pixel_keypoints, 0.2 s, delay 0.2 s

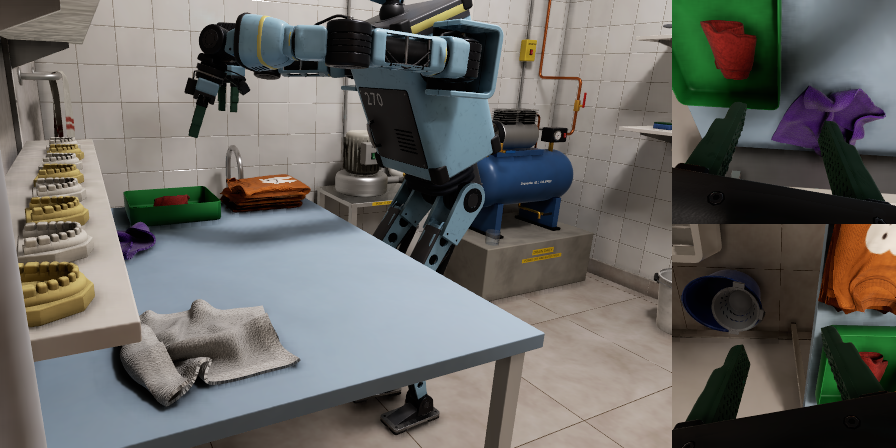R -328 -353 1538, -8 97 23, 66 22 -71, 59. L -336 -222 1201, -33 93 18, 26 27 -93, 60. Base. Camera 1129, 3 -96 -28

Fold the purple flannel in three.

R392264498385324499398326499 L372287498357363498357358498 B542546502
